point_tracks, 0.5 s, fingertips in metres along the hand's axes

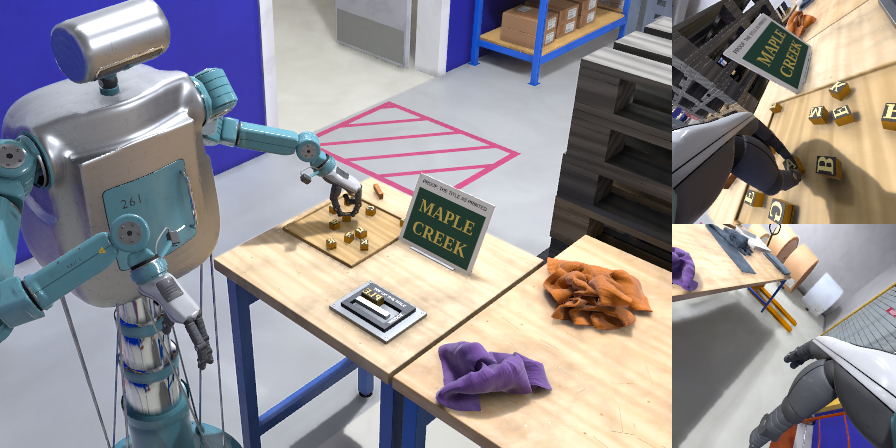R -267 213 1504, 1 84 54, 71 38 -60, 96, tips 15 -12 123, 21 106 124, 4 106 125. L 31 -32 2333, 1 84 55, -100 -2 5, 9, tips 16 -29 124, 16 -63 125, 6 -44 72. Base. Camera 1274, -1 -84 -54
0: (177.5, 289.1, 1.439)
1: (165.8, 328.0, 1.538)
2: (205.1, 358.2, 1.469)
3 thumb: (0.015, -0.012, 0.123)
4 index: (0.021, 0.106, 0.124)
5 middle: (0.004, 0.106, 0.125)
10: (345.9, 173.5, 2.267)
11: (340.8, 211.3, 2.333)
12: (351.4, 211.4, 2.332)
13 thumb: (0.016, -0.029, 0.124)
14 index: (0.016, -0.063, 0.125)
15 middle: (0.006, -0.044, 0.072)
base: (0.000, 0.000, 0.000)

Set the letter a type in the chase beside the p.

0: (177.4, 289.1, 1.439)
1: (165.7, 328.1, 1.538)
2: (205.0, 358.3, 1.469)
10: (349.2, 161.6, 2.204)
11: (345.5, 200.9, 2.269)
12: (352.9, 200.6, 2.270)
13 thumb: (0.016, -0.040, 0.121)
14 index: (0.017, -0.053, 0.122)
15 middle: (0.006, -0.044, 0.067)
